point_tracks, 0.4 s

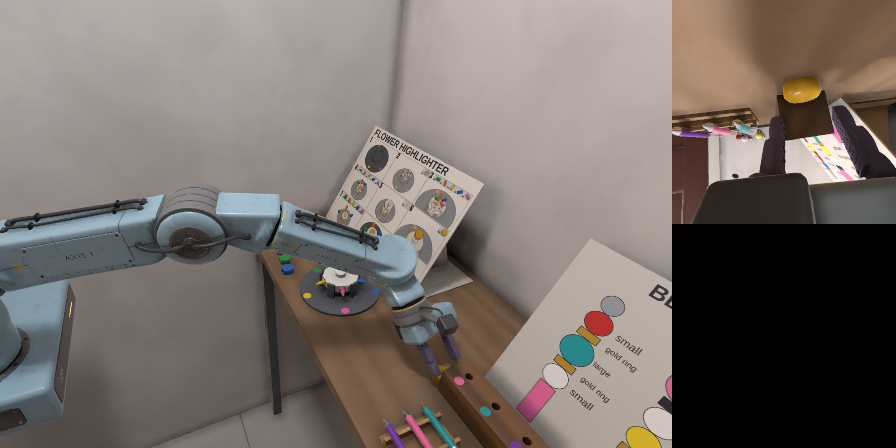R 172 246 687, 40 92 -3, 76 -31 57, 45. Base. Camera 596, 3 -86 -51
0: (406.8, 301.4, 0.690)
1: (422.8, 375.9, 0.669)
2: (446.2, 356.3, 0.705)
base: (0.000, 0.000, 0.000)

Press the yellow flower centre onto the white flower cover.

0: (407.3, 302.0, 0.693)
1: (422.6, 376.3, 0.671)
2: (446.3, 357.1, 0.707)
